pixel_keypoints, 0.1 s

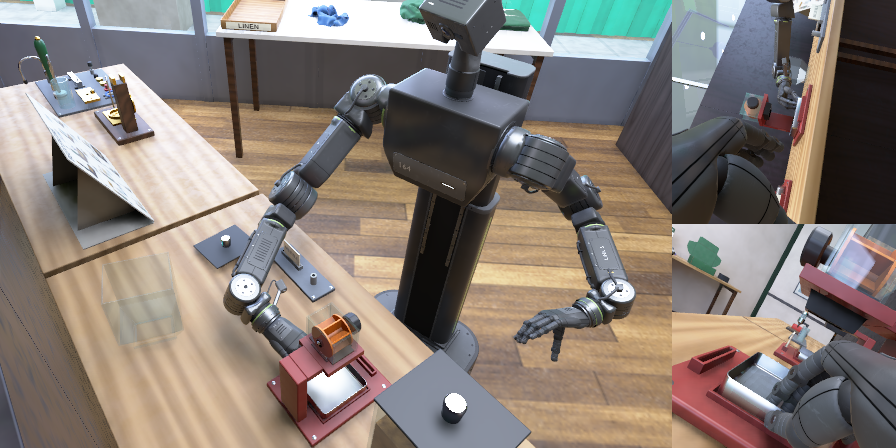R -48 283 979, 47 77 42, 58 9 -81, 0, tips 14 34 103, 20 47 106, 5 45 105, -8 35 48, -17 32 45. L 435 266 1019, -50 87 1, 85 49 18, 81, tips 13 10 103, 18 -89 104, 3 -90 105, -11 -90 102, -24 -88 86. Camera 880, 5 -76 -64

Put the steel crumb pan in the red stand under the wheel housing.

R446642500473698503480705498t499497500i499501499m500502499r500500500l500500500 L726610500
